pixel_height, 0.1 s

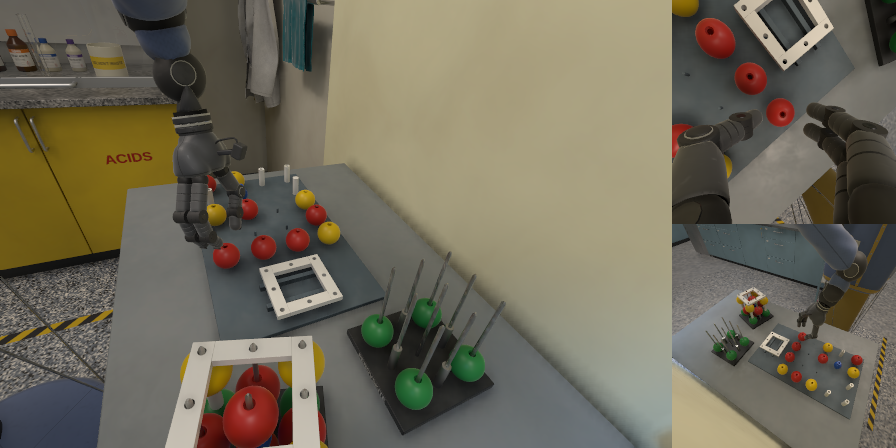R -184 374 473, 20 95 -24, -31 -17 -93, 56, tips 0 -40 177, 15 39 178, -15 39 178. Base. Camera 471, 5 59 81, 100 -9 0

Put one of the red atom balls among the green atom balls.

R221232089500501500501t500500500i500500500m500499500 B500500500
